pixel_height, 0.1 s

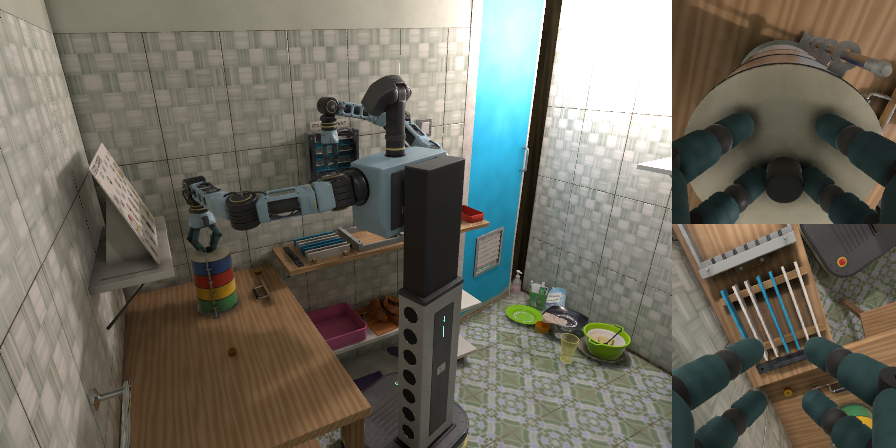R -37 367 1574, 0 100 -1, 8 -1 -100, 22, tips 19 -19 131, 19 19 131, -19 19 131, -19 -19 131. L -488 584 1320, 1 100 0, 77 -1 64, 35, tips 19 26 131, 19 -25 131, -19 -17 130, -19 17 130. Base. Camera 817, -2 37 93, 100 5 0

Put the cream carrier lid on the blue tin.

R330163450500500500501t500499500i500500500m500499500r500500500 L206243241500500500501t500500500i500500500m500499500r500501500 B500500500
